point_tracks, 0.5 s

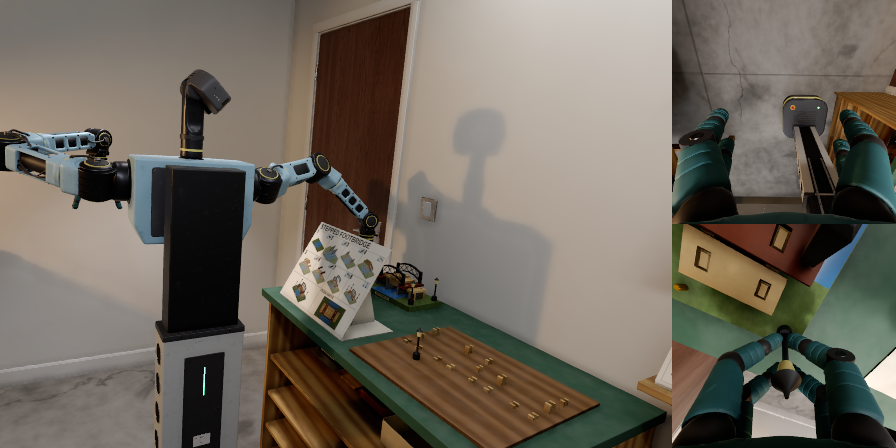R 105 199 1835, -10 98 17, -49 10 -86, 2, tips 19 -8 131, 19 10 131, -19 5 131, -19 -6 130. L -809 -66 1555, -9 98 18, 85 -2 52, 112, tips 19 66 131, 19 -66 131, -19 -66 131, -19 66 131. Base. Camera 567, 9 -98 -18
0: (364.4, 243.6, 1.814)
1: (362.4, 272.2, 1.844)
2: (360.0, 273.3, 1.825)
3: (0.019, -0.008, 0.131)
4: (0.019, 0.010, 0.131)
5: (-0.019, 0.005, 0.131)
6: (-0.019, -0.006, 0.130)
10: (96.5, 168.1, 1.534)
11: (117.9, 203.6, 1.590)
12: (74.3, 203.3, 1.521)
13: (0.019, 0.066, 0.131)
14: (0.019, -0.066, 0.131)
15: (-0.019, -0.066, 0.131)
16: (-0.019, 0.066, 0.131)
base: (0.000, 0.000, 0.000)

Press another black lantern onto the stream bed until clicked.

0: (364.5, 243.6, 1.814)
1: (364.0, 271.6, 1.856)
2: (358.5, 274.0, 1.813)
3: (0.018, -0.023, 0.131)
4: (0.019, 0.024, 0.131)
5: (-0.019, 0.025, 0.131)
6: (-0.019, -0.025, 0.132)
10: (96.6, 168.1, 1.534)
11: (118.0, 203.6, 1.590)
12: (74.3, 203.4, 1.521)
